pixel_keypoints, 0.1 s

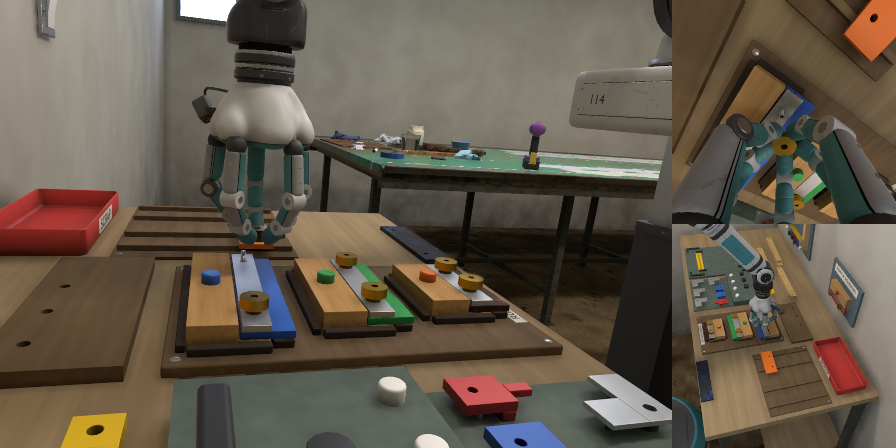R -84 4 530, -8 97 23, 99 9 -4, 19, tips 0 -17 146, 16 -5 145, 11 14 146, -10 15 145, -16 -5 145. Base. Camera 195, 8 -97 -23

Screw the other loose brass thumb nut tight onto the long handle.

R424334496408503495429506499t500510494i485504491m489487490r510487491l516507490 B500500500
